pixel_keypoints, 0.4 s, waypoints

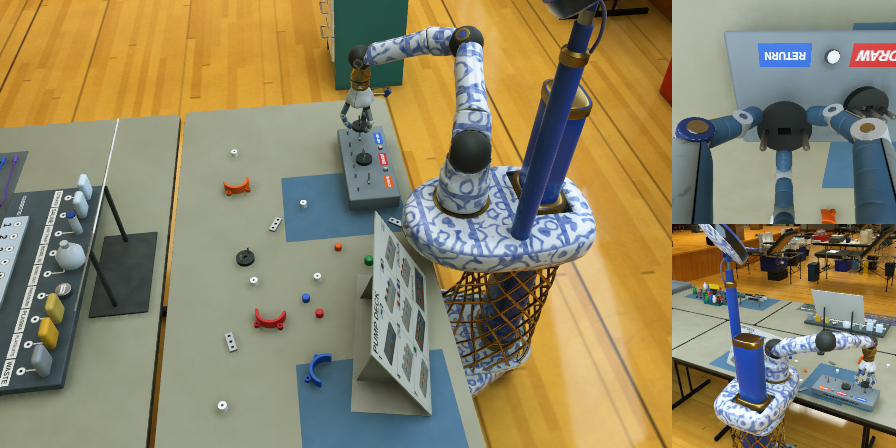R 80 -335 2026, 2 68 73, -41 67 -62, 48, tips 0 -32 146, 28 17 146, -27 16 146. Base. Camera 2166, -1 -69 -73

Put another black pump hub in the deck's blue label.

R523314508525351505520364510t500512495i483490493m515491494 B500500500
